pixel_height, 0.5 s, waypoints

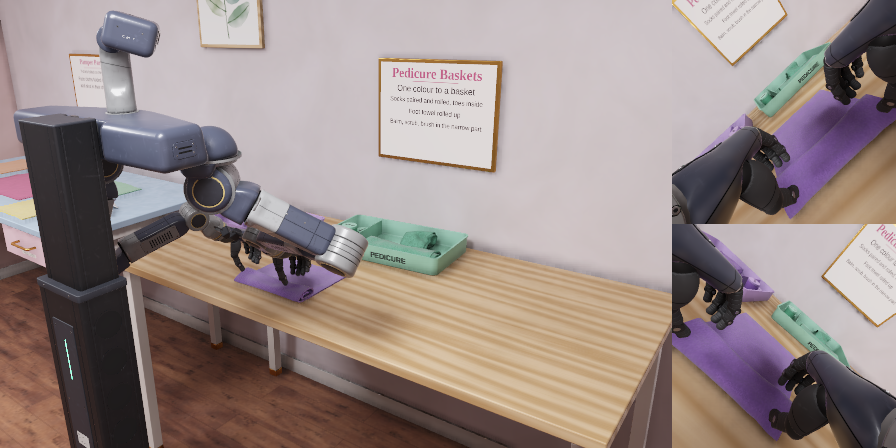R -144 682 1564, 9 98 18, 46 -20 87, 34, tips 15 22 124, 21 72 125, 4 71 125, -12 72 121, -28 74 109. L -272 683 1663, 15 98 14, -73 20 -65, 34, tips 15 -22 125, 21 -71 125, 4 -71 126, -12 -71 121, -28 -74 109. Base. Camera 751, -1 32 95, 100 2 0

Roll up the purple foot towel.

R286281055512500490499t500500500i500500500m500500500r500500500l500501500 L245268055512500490501t500500500i500499501m500499500r500499500l500500500 B500500500
